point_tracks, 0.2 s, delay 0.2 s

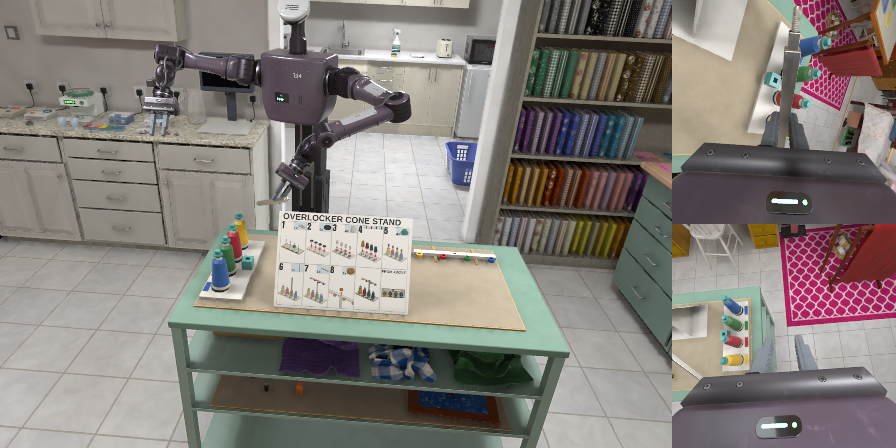R -622 -320 1718, -8 99 -13, -100 -8 4, 30. L -211 -91 1770, -56 83 5, -76 -49 -44, 13. Base. Camera 1808, 4 -89 -46
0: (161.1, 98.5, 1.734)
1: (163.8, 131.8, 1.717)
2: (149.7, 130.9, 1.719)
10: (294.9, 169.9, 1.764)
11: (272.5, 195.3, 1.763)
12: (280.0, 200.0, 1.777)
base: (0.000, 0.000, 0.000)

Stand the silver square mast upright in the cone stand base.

0: (161.1, 98.6, 1.734)
1: (163.8, 131.8, 1.717)
2: (149.7, 130.9, 1.719)
10: (289.2, 166.9, 1.761)
11: (266.6, 191.4, 1.740)
12: (271.0, 194.9, 1.745)
